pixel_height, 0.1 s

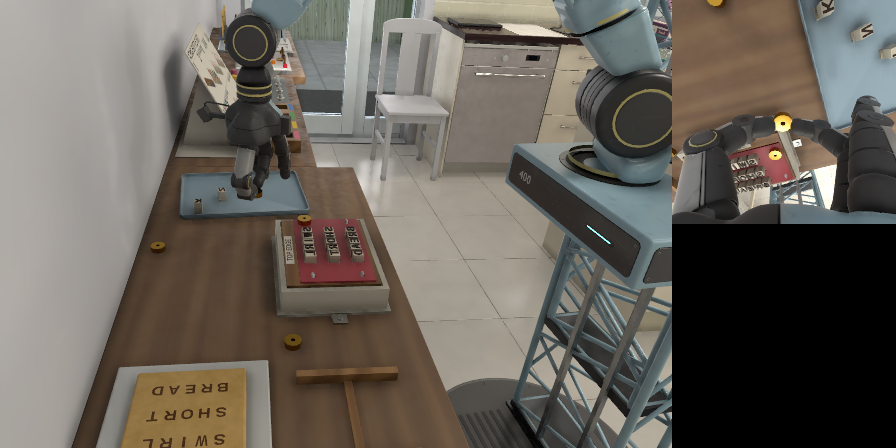R -124 442 915, -1 100 4, 21 -4 98, 18, tips 0 -23 158, 30 102 174, 0 18 160, -30 96 175. Base. Camera 545, 3 48 87, 100 -7 0

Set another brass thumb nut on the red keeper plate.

R286192102500517498485t500503498i500507496m500495497r500499500
